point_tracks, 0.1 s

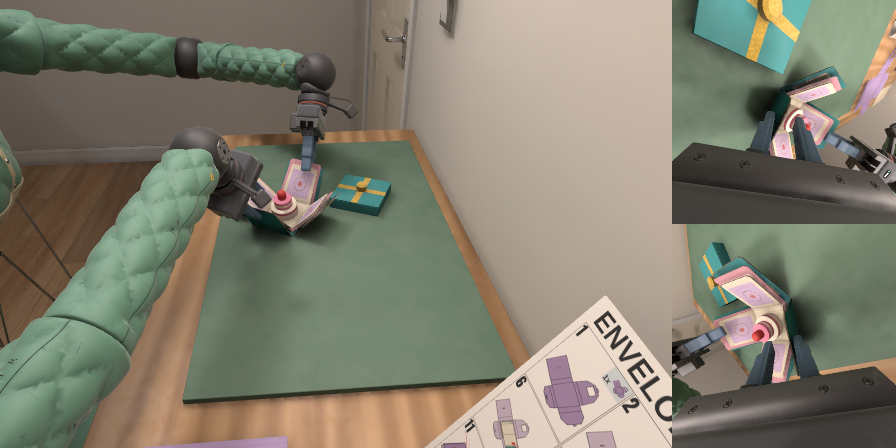R -147 -36 887, 28 32 91, -35 91 -21, 28. L -61 -124 1009, -9 100 -4, -11 -5 -99, 27. Base. Camera 586, 0 -81 -59
0: (227.3, 178.8, 0.779)
1: (262.6, 193.0, 0.893)
2: (252.9, 215.7, 0.882)
10: (311.6, 111.4, 1.014)
11: (304.9, 164.0, 0.985)
12: (308.5, 167.7, 1.032)
base: (0.000, 0.000, 0.000)

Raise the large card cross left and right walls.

0: (228.2, 183.6, 0.785)
1: (266.7, 183.0, 0.897)
2: (259.7, 206.8, 0.897)
10: (308.2, 115.7, 1.019)
11: (299.5, 162.2, 0.966)
12: (302.9, 170.7, 1.011)
